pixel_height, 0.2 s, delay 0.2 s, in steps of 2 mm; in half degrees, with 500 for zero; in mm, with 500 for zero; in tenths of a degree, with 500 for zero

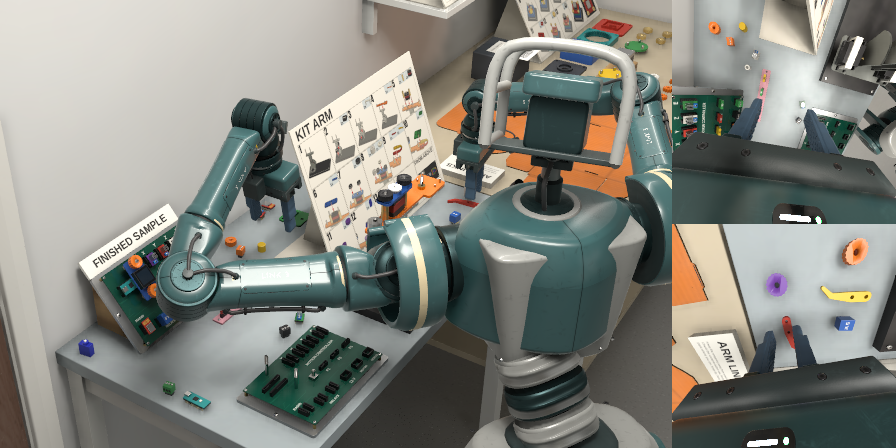R 287 1100 1827, 1 100 0, -45 0 -89, 25. L -105 953 1488, 9 98 16, 85 1 -52, 59. Base. Camera 1935, 0 54 84, 100 0 0

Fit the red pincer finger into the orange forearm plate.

R472190416500500500500 L271217491500500501500 B500500500
